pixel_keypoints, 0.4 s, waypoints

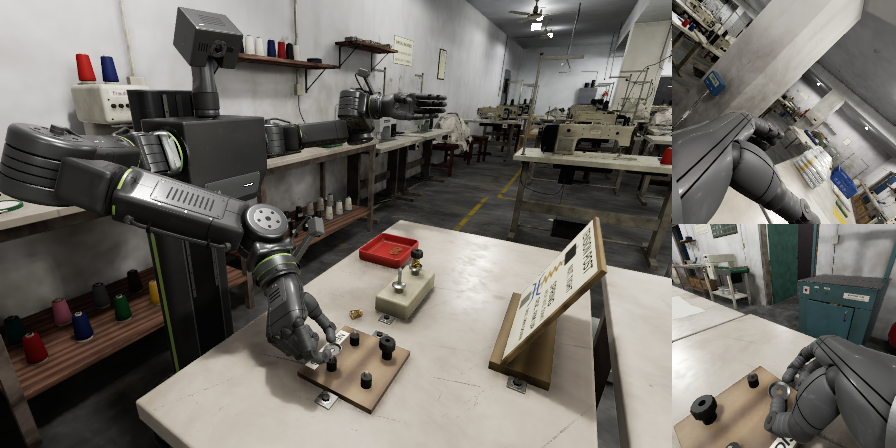R -5 166 455, 66 74 11, -18 30 -94, 10, tips 14 23 91, 15 54 92, 5 37 56, -8 35 50, -18 34 46. L 206 -282 801, 45 30 -84, -89 17 -42, 81, tips 13 10 103, 18 -89 104, 3 -90 105, -11 -90 102, -24 -88 86. Base. Camera 348, 0 -94 -34

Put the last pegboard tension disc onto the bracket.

R435570497499661496496679505t500502499i501496498m500500500r500500501l500500500 L557314500 B500500500
